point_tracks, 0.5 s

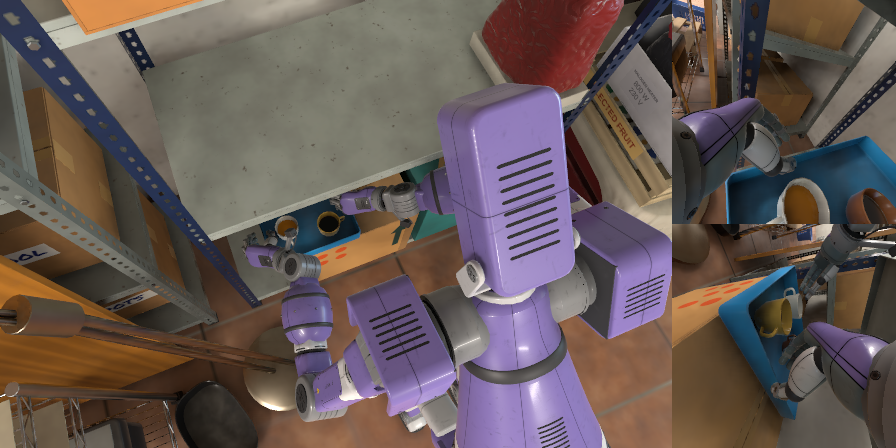R 31 -81 1329, -25 -36 90, -93 34 -12, 32, tips 15 23 124, 21 70 125, 4 70 125, -13 71 122. L -204 32 1276, -10 -45 89, 96 -27 -3, 28, tips 15 -25 125, 21 -68 125, 4 -68 125, -12 -69 122. Camera 1702, -1 -36 -93
0: (358.4, 208.6, 1.221)
1: (354.5, 191.5, 1.332)
2: (337.6, 197.7, 1.326)
3: (0.015, 0.023, 0.124)
4: (0.021, 0.070, 0.125)
5: (0.004, 0.070, 0.125)
6: (-0.013, 0.071, 0.122)
10: (258.3, 257.4, 1.169)
11: (268.7, 232.2, 1.275)
12: (251.9, 237.0, 1.276)
13: (0.015, -0.025, 0.125)
14: (0.021, -0.068, 0.125)
15: (0.004, -0.068, 0.125)
16: (-0.012, -0.069, 0.122)

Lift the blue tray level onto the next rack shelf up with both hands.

0: (354.1, 207.1, 1.256)
1: (350.2, 190.7, 1.367)
2: (334.5, 196.4, 1.361)
3: (0.015, 0.025, 0.124)
4: (0.021, 0.068, 0.125)
5: (0.004, 0.067, 0.125)
6: (-0.013, 0.068, 0.122)
10: (252.5, 238.9, 1.214)
11: (263.5, 219.6, 1.324)
12: (248.8, 223.9, 1.326)
13: (0.015, -0.029, 0.125)
14: (0.021, -0.065, 0.125)
15: (0.004, -0.065, 0.125)
16: (-0.012, -0.066, 0.122)
